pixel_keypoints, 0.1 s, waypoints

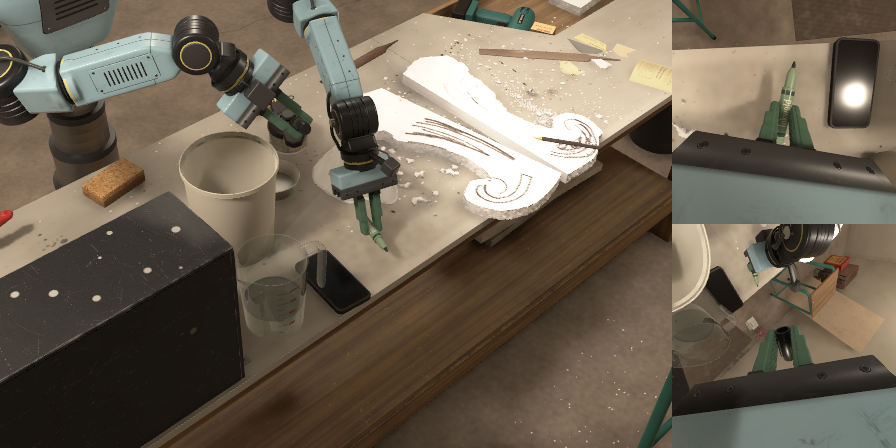R -59 -158 1460, 71 51 50, 62 -78 -8, 19. L 64 4 1698, 15 91 38, -91 28 -32, 15. Camera 1975, 1 -73 -69

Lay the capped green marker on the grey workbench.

R405284500458357500466342501 L524355486518452483528450481
